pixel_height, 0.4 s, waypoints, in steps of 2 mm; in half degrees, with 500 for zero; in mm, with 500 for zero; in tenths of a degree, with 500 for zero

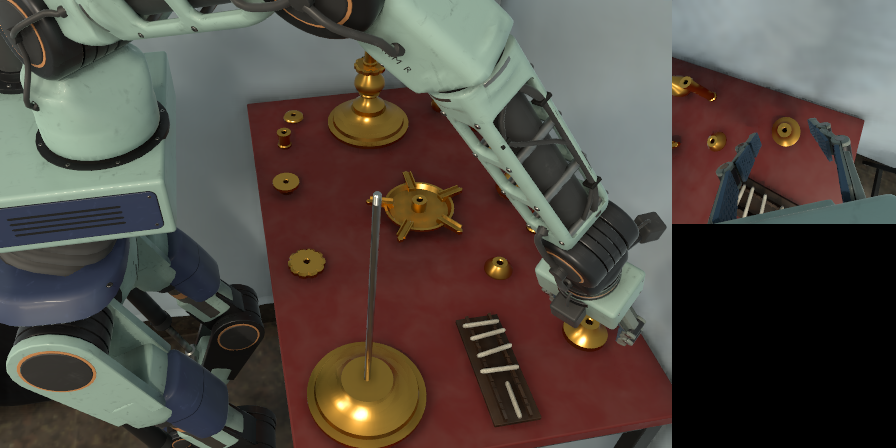R 325 681 513, 35 87 36, 72 0 -70, 82. Base. Camera 1466, 0 71 70, 100 0 0

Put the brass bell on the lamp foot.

R588321374 B500500500
